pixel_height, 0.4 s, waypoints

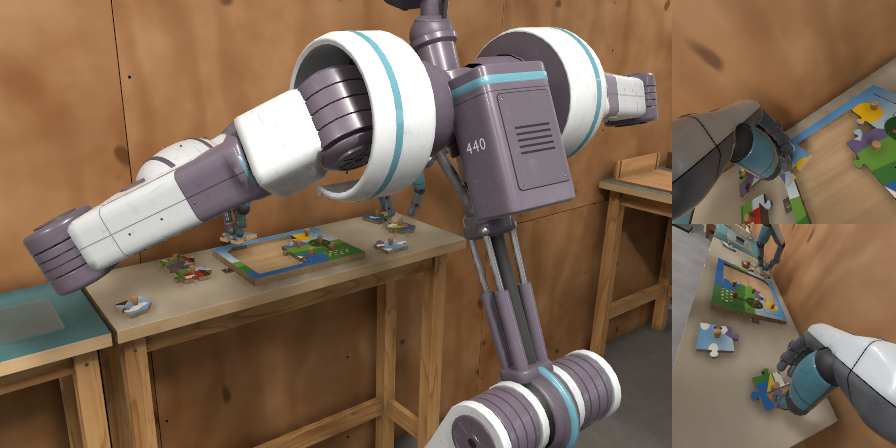R 176 494 1659, -4 100 0, -100 -4 1, 34, tips 22 31 153, 34 85 155, 9 85 154. L -240 465 1423, 0 100 3, 51 2 -86, 1, tips 21 -48 153, 34 -71 154, 9 -68 154. Base. Camera 552, 0 31 95, 100 1 0

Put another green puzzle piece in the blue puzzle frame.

R400208058500500500499t500500500i500500500m500500500 L260220087500439502499t500496499i500503499m500501500 B500500500
